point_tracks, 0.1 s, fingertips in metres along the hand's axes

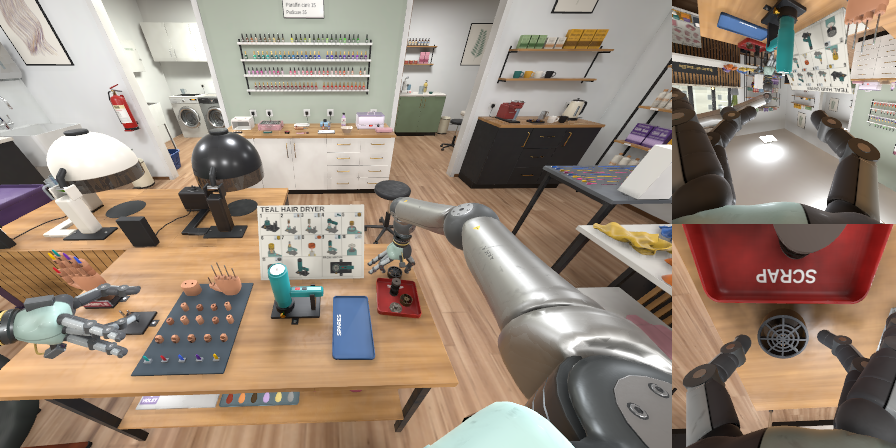R 243 189 918, 1 81 59, -100 -1 3, 75, tips 0 -47 145, 23 102 129, 0 46 146, -23 102 130. L -453 176 493, 78 -3 62, -55 -50 67, 61, tips 0 40 145, 23 -101 131, 0 -39 147, -23 -101 131. Base. Head -24 36. Camera 729, 0 -80 -59
0: (398.6, 247.1, 0.848)
1: (405.9, 269.1, 0.917)
2: (382.5, 268.9, 0.920)
3 thumb: (0.000, -0.047, 0.145)
4 index: (0.023, 0.102, 0.129)
5 middle: (0.000, 0.046, 0.146)
6 ring: (-0.023, 0.102, 0.130)
10: (41.7, 319.3, 0.418)
11: (129.9, 290.0, 0.520)
12: (127.6, 317.4, 0.466)
13 thumb: (0.000, 0.040, 0.145)
14 index: (0.023, -0.101, 0.131)
15 middle: (0.000, -0.039, 0.147)
16 ring: (-0.023, -0.101, 0.131)
base: (0.000, 0.000, 0.000)
head: (-0.413, 0.633)

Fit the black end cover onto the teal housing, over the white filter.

0: (398.3, 249.2, 0.854)
1: (405.6, 270.9, 0.923)
2: (382.2, 270.6, 0.926)
3 thumb: (0.000, -0.048, 0.145)
10: (41.6, 319.5, 0.418)
11: (129.9, 290.0, 0.520)
12: (127.6, 317.5, 0.465)
14 index: (0.023, -0.103, 0.128)
16 ring: (-0.023, -0.103, 0.129)
head: (-0.410, 0.633)
